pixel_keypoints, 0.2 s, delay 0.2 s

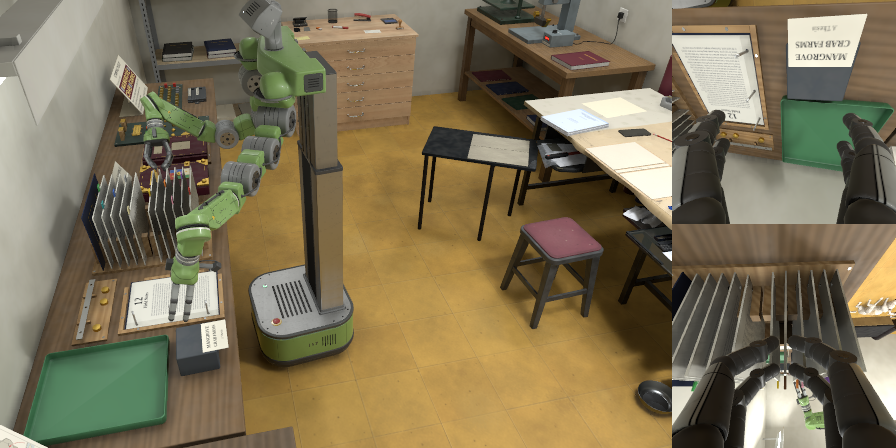R -663 -215 2030, 16 97 -15, 98 -14 16, 9, tips 18 -13 147, 18 13 147, -18 12 146, -18 -13 147. L -426 192 1466, -31 71 63, 18 69 -70, 126, tips 18 74 147, 18 -74 147, -18 -74 147, -18 74 147. Base. Camera 1208, -1 -81 -58

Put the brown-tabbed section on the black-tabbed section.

R321370499323415499328415498t500501500i500500500m500500500r500500500 L350560500r500500500 B500500500
